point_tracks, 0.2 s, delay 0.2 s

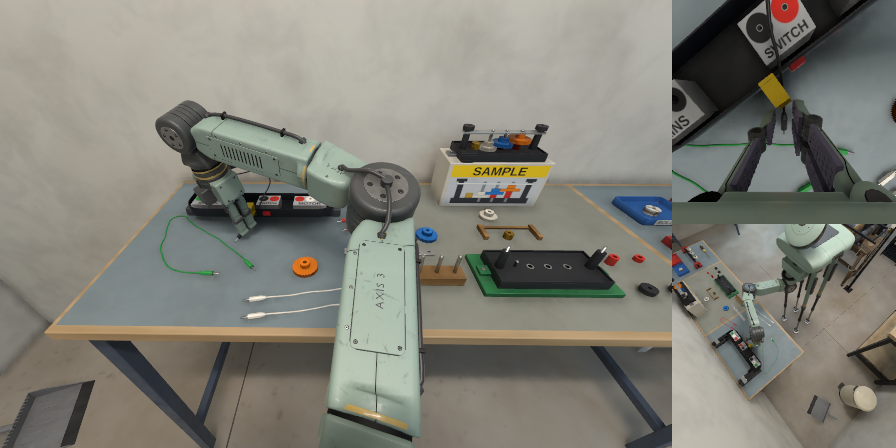R -226 -4 654, 14 66 73, 80 36 -48, 21. Base. Head 0 38. Camera 442, 0 -79 -61
0: (218.1, 182.4, 0.566)
1: (235.3, 218.2, 0.664)
2: (246.1, 224.3, 0.645)
base: (0.000, 0.000, 0.000)
head: (-0.001, 0.661)

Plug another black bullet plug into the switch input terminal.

0: (220.8, 187.4, 0.576)
1: (240.1, 223.5, 0.669)
2: (245.3, 226.6, 0.659)
